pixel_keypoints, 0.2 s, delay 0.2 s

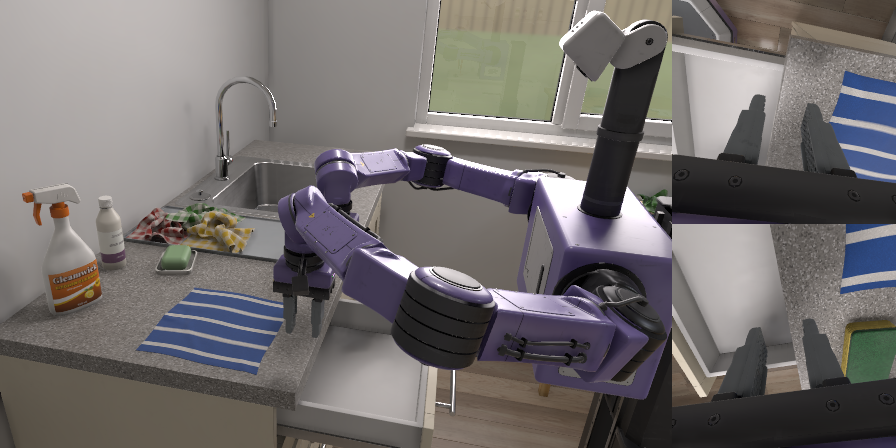R -9 93 1117, -4 91 41, -98 -12 18, 36. L -56 176 929, -4 91 41, -98 -12 18, 36. Base. Camera 1555, 4 -91 -41

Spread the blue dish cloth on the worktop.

R497486500508568500482562500 L468559500452646500482653500 B613500500
